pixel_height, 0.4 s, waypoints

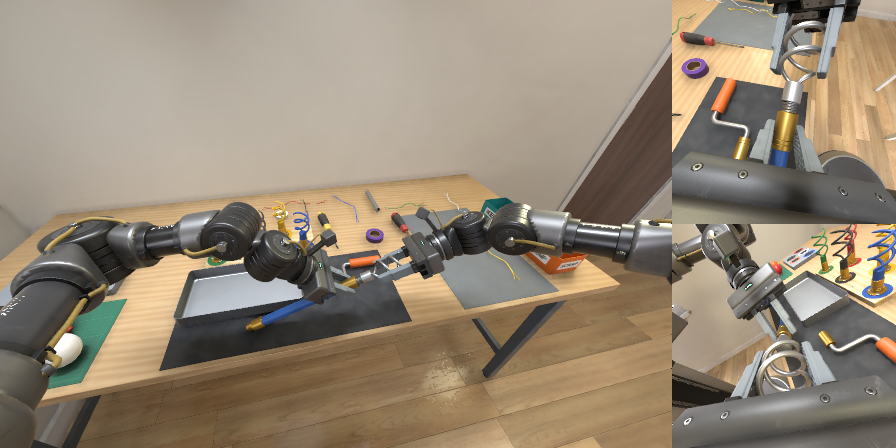R 104 425 376, -90 42 -14, -3 26 96, 49. L 25 461 363, 69 69 22, 21 11 -97, 27. Base. Camera 586, 0 61 79, 100 0 0

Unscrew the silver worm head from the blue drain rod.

R382269163591457514487 L346284126500500500484 B500500500
